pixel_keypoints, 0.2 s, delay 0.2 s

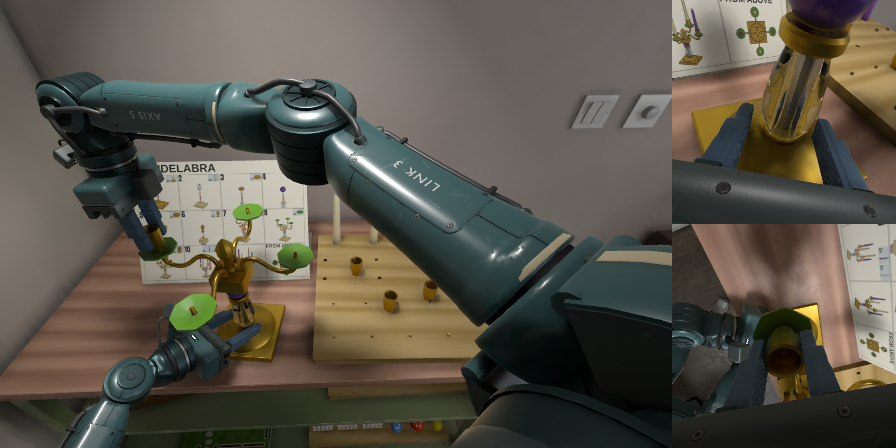R -303 19 486, 4 80 60, 6 -60 80, 30. L -187 197 604, 58 -19 79, 79 37 -48, 54. Base. Head -35 37. Camera 567, 0 -80 -61

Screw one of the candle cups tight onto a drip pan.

R282417503310520535323513471 L351692504419660507398633502 B500500500
